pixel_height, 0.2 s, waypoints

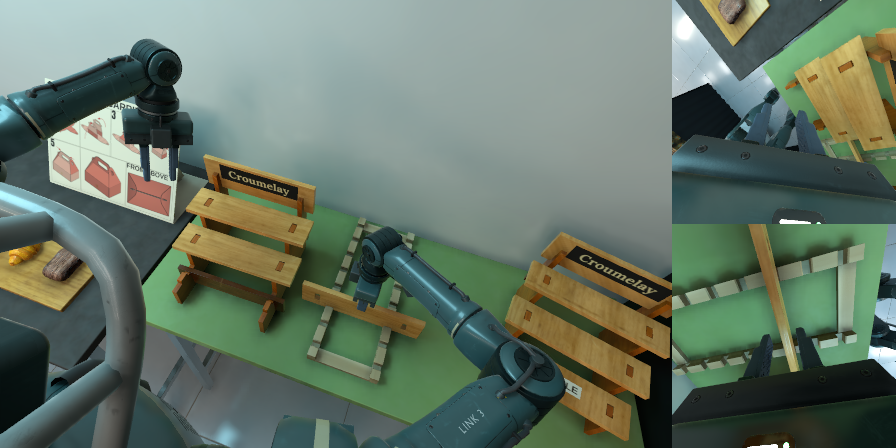R 136 750 390, 0 100 0, -32 0 -95, 34. L -298 524 523, -16 95 -26, 89 25 39, 34. Base. Camera 859, 7 78 63, 100 -9 0

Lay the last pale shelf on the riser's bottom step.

R363299100
